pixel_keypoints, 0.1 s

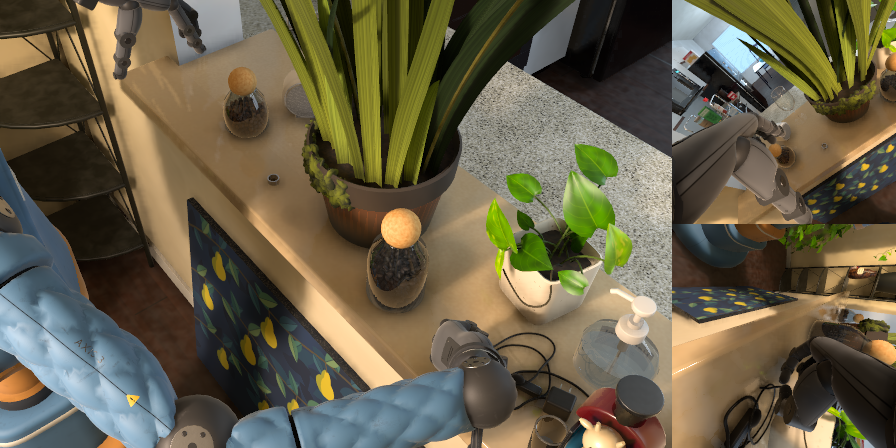R 205 179 948, 66 8 74, -70 -29 65, 0, tips 18 37 107, 25 54 108, 6 43 68, -13 42 60. L -250 -237 979, 0 69 73, -78 45 -43, 96, tips 17 13 122, 29 -106 123, 6 -107 125, -18 -107 121. Camera 833, 0 -69 -73

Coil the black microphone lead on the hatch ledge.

R600702500658700497639687503t500491501i501511501m500501506r500499507 L306135500286270500359227500
